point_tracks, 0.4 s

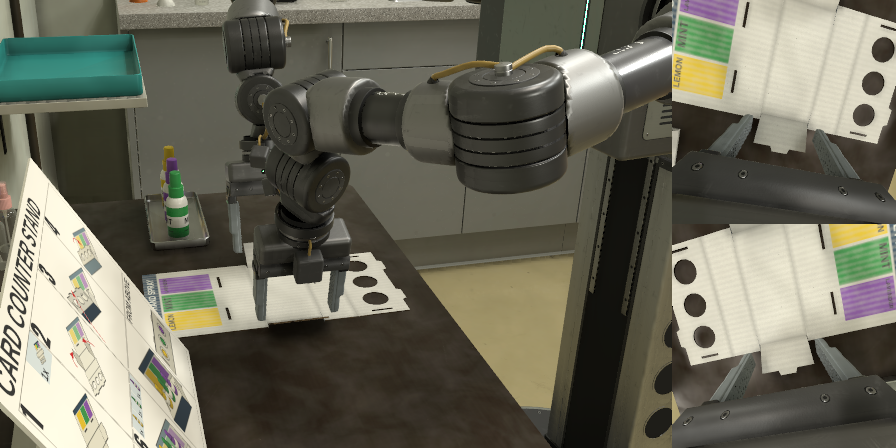R -99 25 1239, 5 98 17, -97 9 -24, 84. L -49 103 1069, -8 78 62, 97 -9 24, 84. Camera 1315, 2 -91 -41
0: (263.2, 159.4, 1.219)
1: (302.6, 236.8, 1.252)
2: (233.5, 243.4, 1.227)
10: (302.2, 231.3, 0.995)
11: (335.7, 299.2, 1.082)
12: (256.4, 308.4, 1.057)

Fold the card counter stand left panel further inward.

0: (266.3, 167.7, 1.202)
1: (307.9, 247.2, 1.221)
2: (237.2, 254.0, 1.196)
10: (306.2, 244.6, 0.978)
11: (340.0, 312.5, 1.065)
12: (259.5, 322.2, 1.040)
